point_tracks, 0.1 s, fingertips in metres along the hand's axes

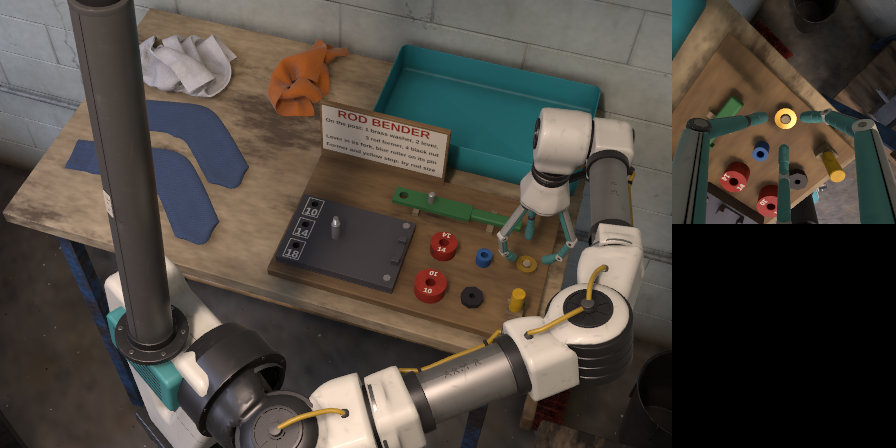R 338 44 1532, 2 60 80, -11 80 -60, 50, tips 0 -31 200, 27 16 200, -27 16 199. Camera 1330, -1 -60 -80
0: (540.1, 206.1, 1.437)
1: (528.1, 232.4, 1.553)
2: (528.9, 265.0, 1.512)
3 thumb: (0.000, -0.031, 0.200)
4 index: (0.027, 0.016, 0.200)
5 middle: (-0.027, 0.016, 0.199)

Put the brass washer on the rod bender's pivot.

0: (537.1, 219.0, 1.459)
1: (525.4, 243.9, 1.576)
2: (526.1, 276.5, 1.534)
